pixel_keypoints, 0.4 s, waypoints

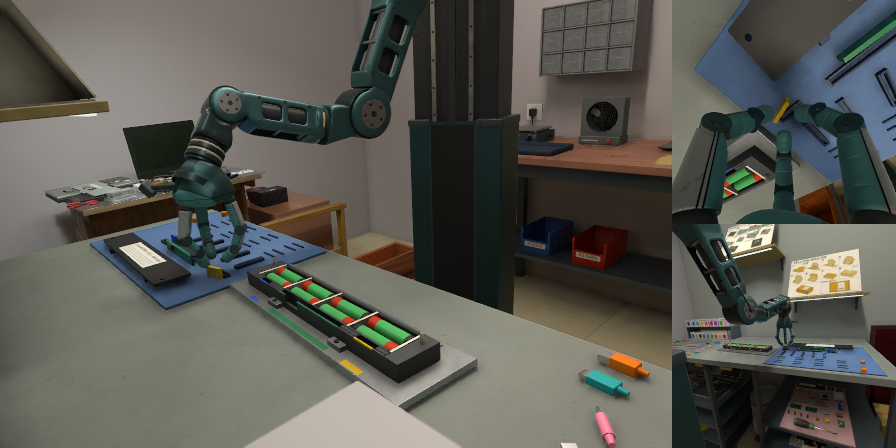R -206 51 796, 8 95 29, 54 -29 79, 27, tips 0 -22 152, 19 11 152, -19 11 152. Base. Camera 1161, -8 -95 -29

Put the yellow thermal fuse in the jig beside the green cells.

R367449504370558509387546499t500505500i496498500m504498500 B500500500
